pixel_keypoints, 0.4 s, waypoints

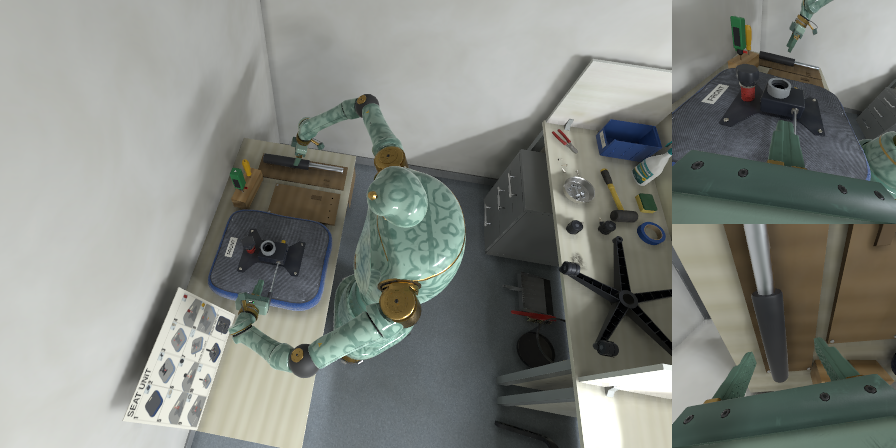R -186 -325 1760, -32 41 85, -3 90 -44, 82. L -284 224 1395, 14 -63 76, 98 17 -4, 0. Base. Camera 1517, 4 -47 -88

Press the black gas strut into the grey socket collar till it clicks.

R465377526462387525457411525 L414625500 B500500500
